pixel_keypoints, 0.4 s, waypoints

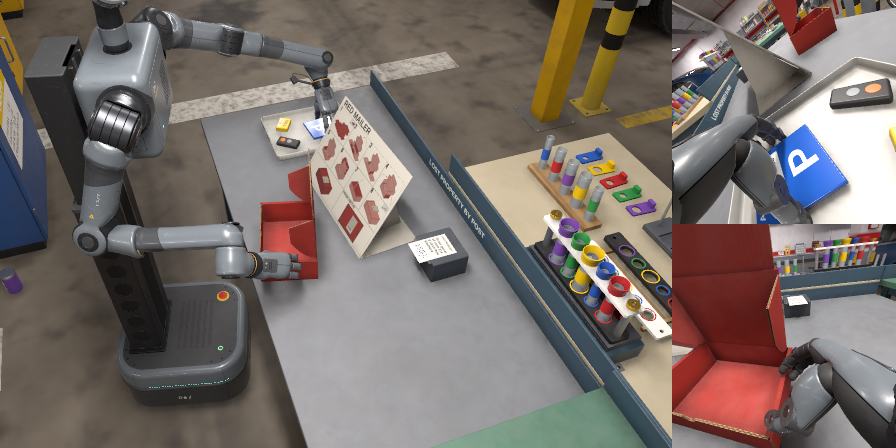R -156 101 1672, -5 8 100, 100 7 4, 56, tips 17 11 123, 27 83 125, 6 83 125, -16 84 121. L -42 -351 2219, -1 72 69, -42 -63 66, 96, tips 17 14 121, 28 -100 124, 6 -109 122, -17 -100 121. Base. Camera 1353, 0 -70 -71

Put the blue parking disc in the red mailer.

R441554503427555502458557503t493499500i500500500m500500500r500500500 L487312502481344500493367504t500502500i500501500m500509502r500501500 B500500500
